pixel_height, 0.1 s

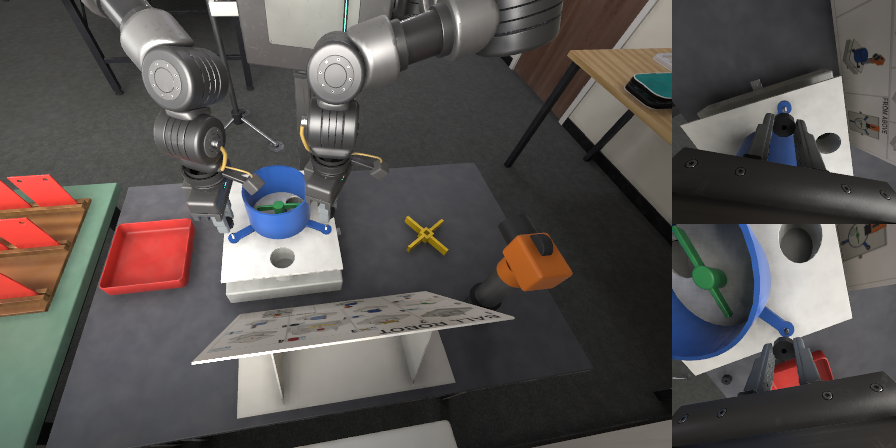R -197 509 365, 0 100 -1, -1 -1 -100, 25. L 9 495 389, -1 100 0, -38 0 -93, 26. Base. Camera 667, 4 81 58, 100 -5 0

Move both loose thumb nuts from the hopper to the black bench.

R216214146501518500475 L335210167501509500474 B500500500
